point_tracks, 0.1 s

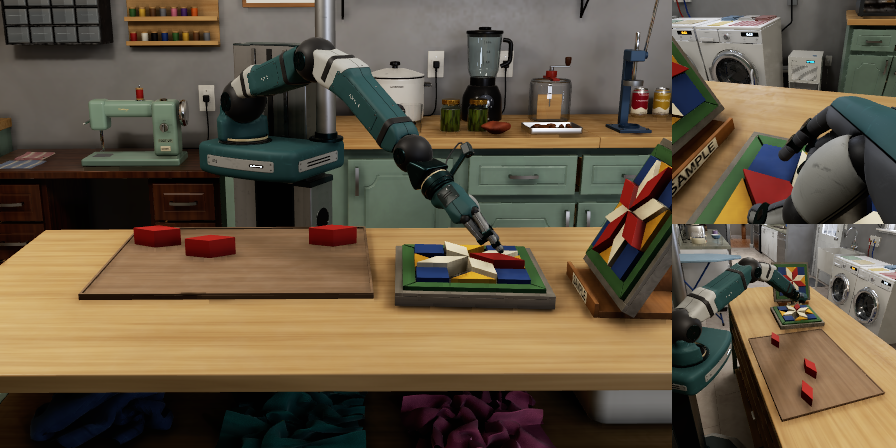R 293 32 1414, 68 72 14, -8 26 -96, 32, tips 15 14 124, 15 79 125, 7 43 74. Base. Camera 506, -1 -96 -27
0: (451.1, 193.1, 1.397)
1: (492.4, 236.5, 1.439)
2: (495.9, 244.4, 1.389)
3: (0.015, 0.014, 0.124)
4: (0.015, 0.079, 0.125)
5: (0.007, 0.043, 0.074)
base: (0.000, 0.000, 0.000)

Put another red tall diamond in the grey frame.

0: (449.4, 192.1, 1.400)
1: (490.0, 236.1, 1.442)
2: (493.5, 243.9, 1.392)
3: (0.016, 0.014, 0.124)
4: (0.015, 0.079, 0.126)
